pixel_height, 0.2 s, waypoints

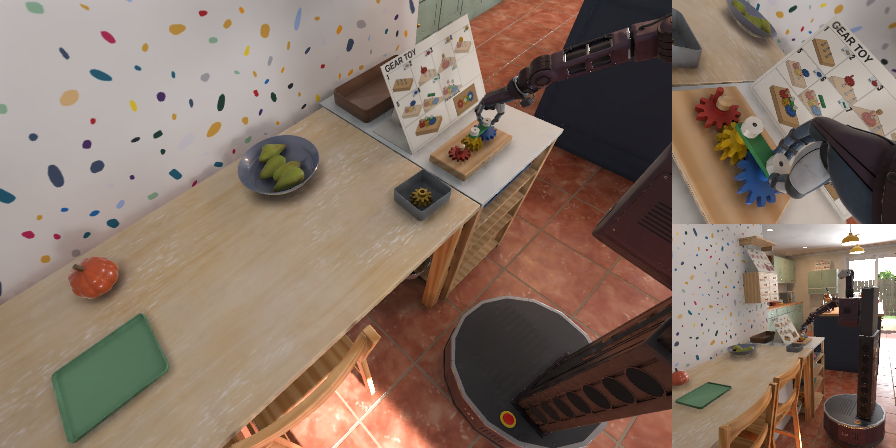R 405 712 884, 1 100 0, -86 0 51, 20, tips 11 23 104, 20 55 105, 5 56 104, -8 34 50, -18 33 45. Base. Camera 809, -9 81 59, 99 11 0

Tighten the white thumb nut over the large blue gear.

R486120096499538500485t502508499i499495499m500497500r500501499l500501499 B500500500
